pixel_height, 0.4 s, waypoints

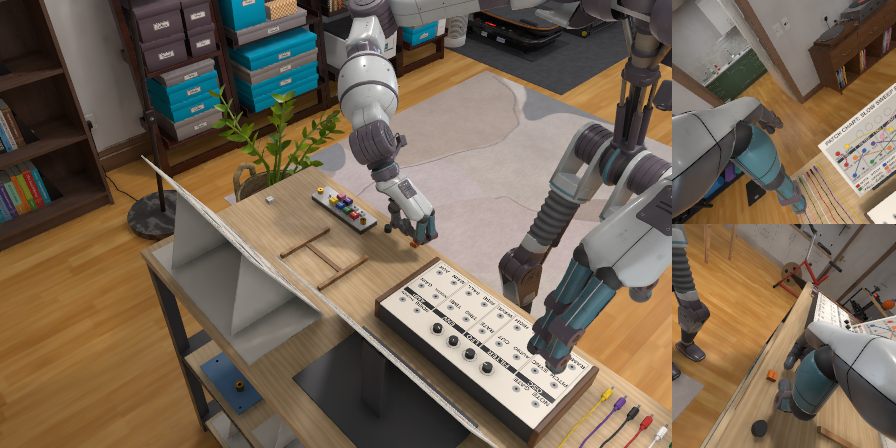R 167 903 980, 0 100 0, 68 0 -73, 8, tips 24 38 134, 26 78 136, 8 54 92. L 263 452 369, 0 100 0, 86 0 52, 119, tips 22 14 152, 30 -130 154, 6 -130 154. Base. Camera 936, -1 66 75, 100 1 0

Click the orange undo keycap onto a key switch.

R413244004500500500501t500499501i500500500m500501500 L595316483 B500500500
